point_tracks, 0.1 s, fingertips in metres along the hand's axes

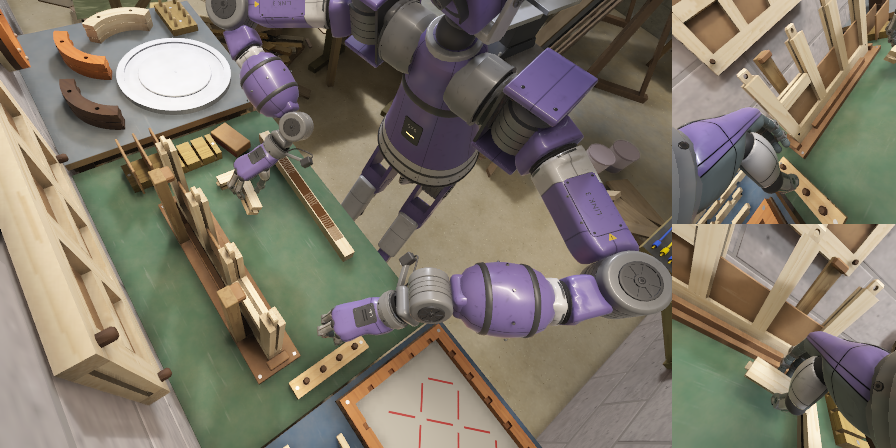R -228 -86 987, -27 54 80, -85 25 -46, 28, tips 15 25 124, 24 68 125, 6 68 125, -10 42 56. L 16 206 755, -16 49 86, 97 -8 22, 42, tips 15 -18 124, 24 -76 125, 6 -75 125, -10 -40 66. Base. Camera 927, 15 -50 -85
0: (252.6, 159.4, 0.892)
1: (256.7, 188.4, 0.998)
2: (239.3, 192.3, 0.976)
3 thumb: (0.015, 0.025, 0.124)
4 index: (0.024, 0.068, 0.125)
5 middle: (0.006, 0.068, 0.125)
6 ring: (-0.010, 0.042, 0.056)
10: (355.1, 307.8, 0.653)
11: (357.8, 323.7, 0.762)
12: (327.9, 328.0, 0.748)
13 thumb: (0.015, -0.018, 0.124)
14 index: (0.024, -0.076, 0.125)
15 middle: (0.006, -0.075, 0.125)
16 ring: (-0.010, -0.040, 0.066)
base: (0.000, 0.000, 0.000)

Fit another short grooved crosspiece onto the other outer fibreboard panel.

0: (255.9, 155.7, 0.883)
1: (250.3, 188.5, 0.977)
2: (238.5, 190.1, 0.958)
3 thumb: (0.017, 0.041, 0.120)
4 index: (0.023, 0.060, 0.123)
5 middle: (0.006, 0.060, 0.122)
10: (355.1, 307.8, 0.653)
11: (357.8, 323.7, 0.762)
12: (328.0, 328.0, 0.748)
13 thumb: (0.015, -0.019, 0.124)
